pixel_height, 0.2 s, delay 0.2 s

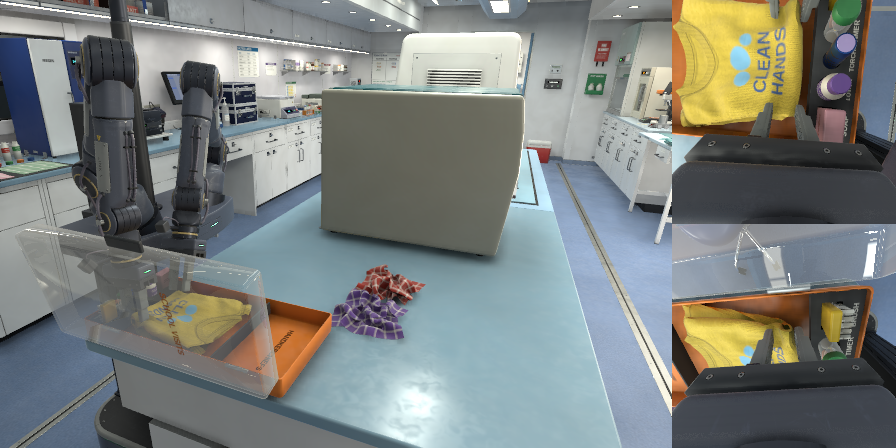R -443 527 824, 9 99 -13, -92 13 38, 30. L -392 524 955, -6 90 -43, -92 12 38, 32. Base. Camera 579, 1 34 94, 100 -2 0

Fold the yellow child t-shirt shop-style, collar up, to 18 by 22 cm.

R133303080504500508502 L176275083503500508500 B500500500
